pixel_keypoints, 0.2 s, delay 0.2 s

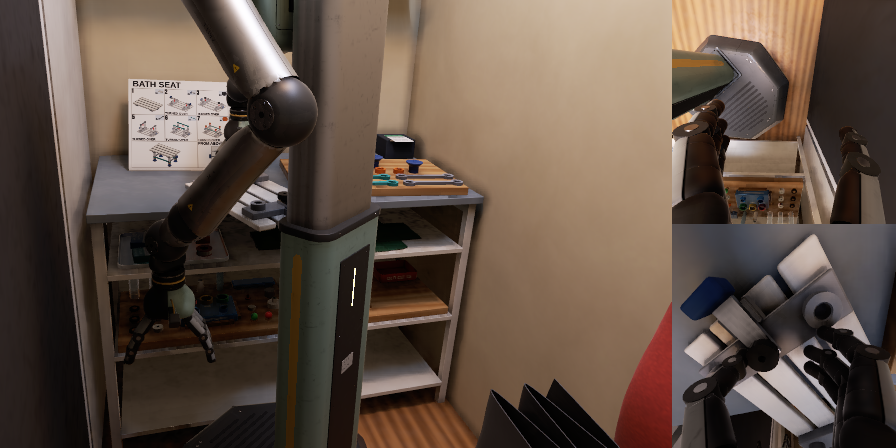R -280 -160 1626, -6 93 35, 99 2 14, 61, tips 0 -48 146, 23 45 148, 0 31 146, -23 31 146. L -319 248 1075, -7 94 33, -95 3 -30, 126, tips 0 76 145, 23 -74 147, 0 -74 147, -23 -74 147. Base. Camera 1301, 6 -93 -35

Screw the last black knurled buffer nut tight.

R406357505399420497414416514t500521498i500483498m500500500r500500500 L335605502296694502375682502 B500500499
